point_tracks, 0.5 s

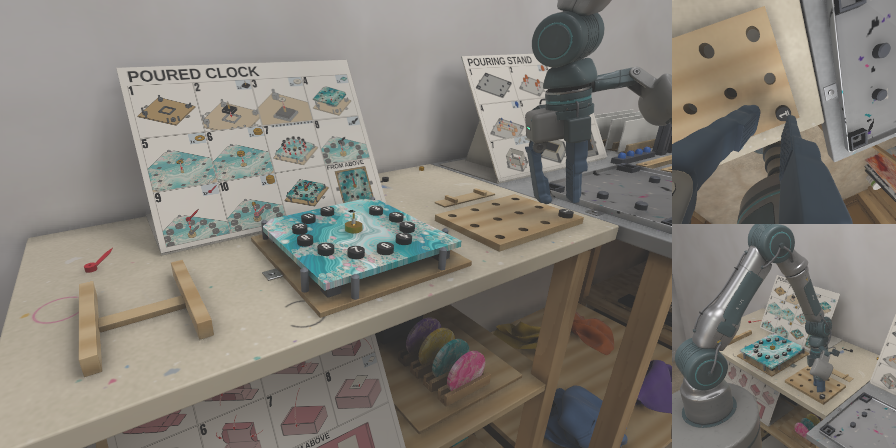R 395 -51 707, 21 91 36, 97 -15 -18, 31. Base. Camera 280, -2 -92 -39
0: (567.4, 122.4, 0.664)
1: (552.1, 195.4, 0.712)
2: (584.4, 190.4, 0.702)
base: (0.000, 0.000, 0.000)

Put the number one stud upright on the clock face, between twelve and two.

0: (573.8, 123.0, 0.667)
1: (558.7, 195.6, 0.715)
2: (591.1, 190.4, 0.705)
